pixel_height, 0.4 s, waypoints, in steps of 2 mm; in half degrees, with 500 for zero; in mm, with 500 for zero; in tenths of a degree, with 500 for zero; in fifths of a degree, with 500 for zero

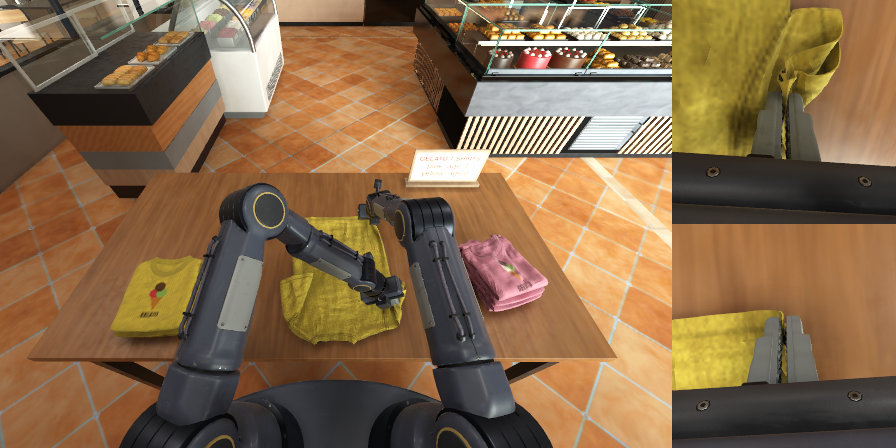R 132 763 702, 0 85 53, 100 0 0, 4. L 173 770 365, 50 86 9, 87 -50 0, 3. Base. Head 0 49. Camera 1592, 0 75 66, 100 0 0

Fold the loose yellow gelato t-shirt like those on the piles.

R370216414500500500498 L393299414502497501497 B500500500 E501500
